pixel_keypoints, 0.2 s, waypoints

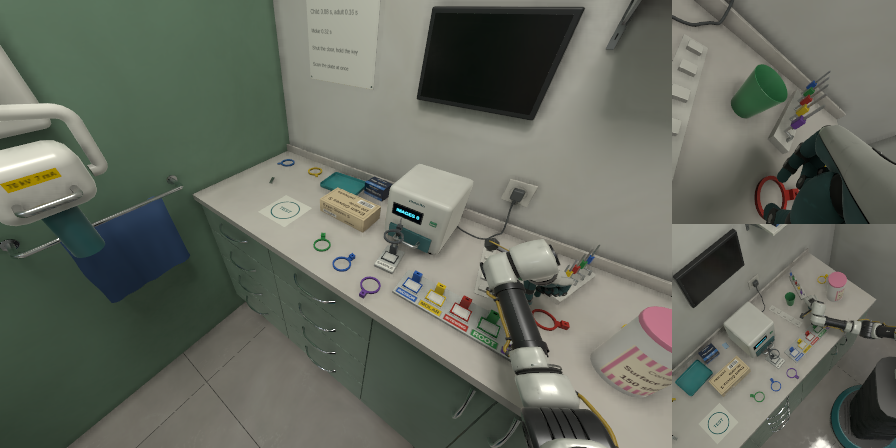R 519 190 701, 16 84 52, 85 -39 36, 14, tips 16 25 124, 16 64 124, 6 44 74, -10 40 66, -22 39 59. Base. Camera 669, 0 -77 -64

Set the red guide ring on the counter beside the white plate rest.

R723566484713623480716613483t500506499i500496499m500500499r500500499l500500500 B500500500
